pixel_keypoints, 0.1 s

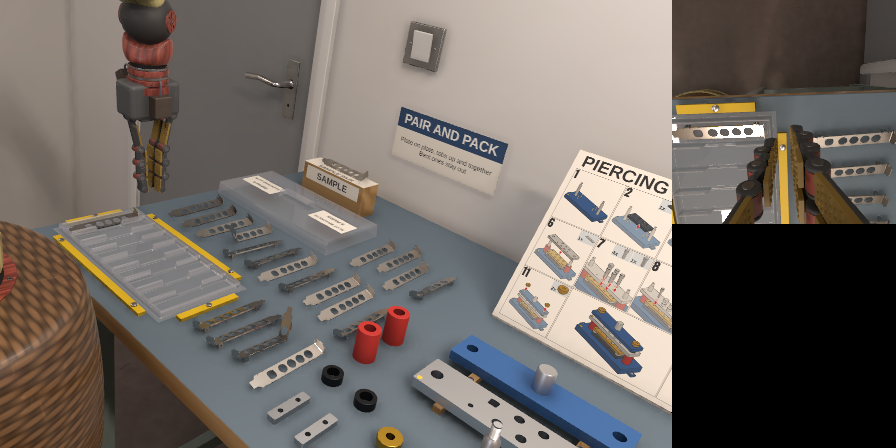R -333 -79 1023, -14 88 45, 67 -25 70, 13. Base. Camera 485, 16 -89 -42

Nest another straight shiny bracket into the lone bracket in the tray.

R342332536332429533348423533 B500500500
